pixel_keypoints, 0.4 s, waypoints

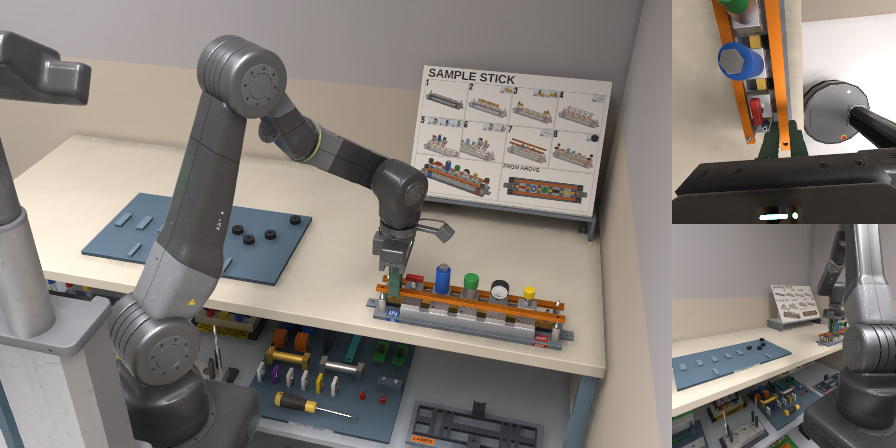R 114 121 1395, 0 84 54, -26 52 -81, 13. Base. Camera 933, -1 -84 -54

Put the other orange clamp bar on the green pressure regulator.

R561517503560590499557599506 B500500500
